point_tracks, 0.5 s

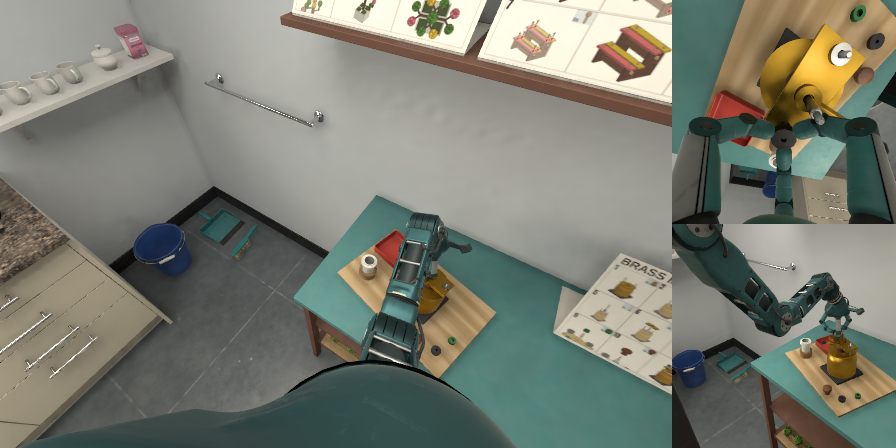R 249 116 860, 0 62 78, -75 52 -42, 24, tips 0 -20 135, 17 10 135, -18 10 135. Base. Camera 918, 0 -62 -78
0: (429.7, 238.6, 0.766)
1: (423.8, 257.9, 0.869)
2: (414.5, 266.5, 0.851)
3: (0.000, -0.020, 0.135)
4: (0.017, 0.010, 0.135)
5: (-0.018, 0.010, 0.135)
base: (0.000, 0.000, 0.000)

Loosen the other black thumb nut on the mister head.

0: (430.0, 238.7, 0.765)
1: (427.3, 261.8, 0.860)
2: (411.3, 262.7, 0.858)
3: (0.000, -0.023, 0.135)
4: (0.019, 0.011, 0.135)
5: (-0.019, 0.012, 0.135)
